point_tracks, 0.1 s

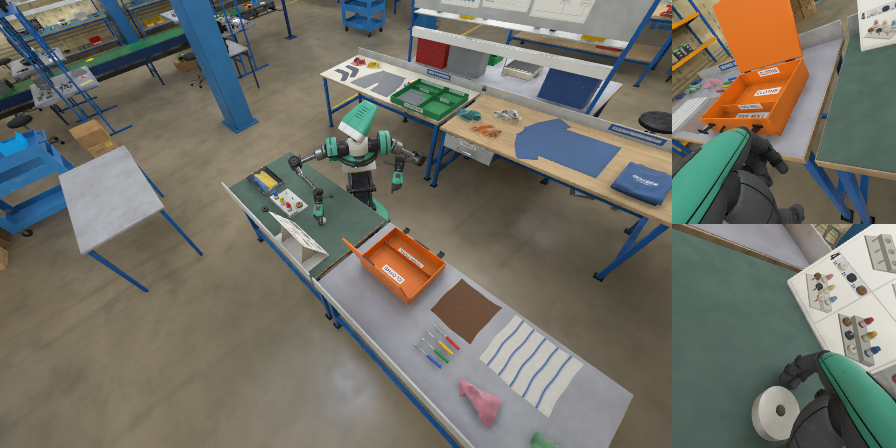R -105 -33 2153, 12 62 78, -11 79 -61, 74, tips 15 2 124, 24 92 126, 7 91 126, -10 40 66, -21 39 60. L 410 -249 2038, -7 67 73, 14 -72 68, 23, tips 15 -21 124, 15 -73 125, 6 -43 74, -10 -40 66, -21 -39 60. Base. Camera 1656, -12 -62 -78
0: (318.6, 208.5, 2.060)
1: (322.2, 214.1, 2.182)
2: (320.4, 223.6, 2.124)
3: (0.015, 0.002, 0.124)
4: (0.024, 0.092, 0.126)
5: (0.007, 0.091, 0.126)
6: (-0.010, 0.040, 0.066)
7: (-0.021, 0.039, 0.060)
10: (395.1, 175.6, 1.950)
11: (391.4, 186.9, 2.053)
12: (391.3, 190.6, 2.024)
13: (0.015, -0.021, 0.124)
14: (0.015, -0.073, 0.125)
15: (0.006, -0.043, 0.074)
16: (-0.010, -0.040, 0.066)
17: (-0.021, -0.039, 0.060)
base: (0.000, 0.000, 0.000)

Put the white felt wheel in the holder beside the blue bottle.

0: (318.6, 208.5, 2.060)
1: (322.1, 214.4, 2.179)
2: (320.5, 223.2, 2.127)
3: (0.015, 0.009, 0.124)
4: (0.024, 0.087, 0.126)
5: (0.006, 0.086, 0.125)
6: (-0.010, 0.040, 0.065)
13: (0.015, -0.020, 0.124)
16: (-0.010, -0.040, 0.065)
17: (-0.021, -0.039, 0.059)
